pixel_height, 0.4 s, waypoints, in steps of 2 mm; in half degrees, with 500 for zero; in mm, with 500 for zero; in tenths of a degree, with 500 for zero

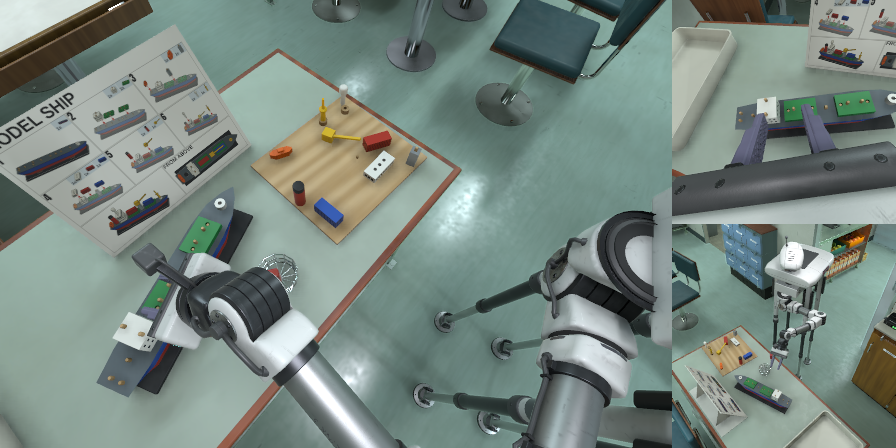R -242 499 110, -74 65 19, 26 0 97, 41. Base. Camera 1625, 3 91 42, 100 -3 0

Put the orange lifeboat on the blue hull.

R220218539500475500499 B500500500
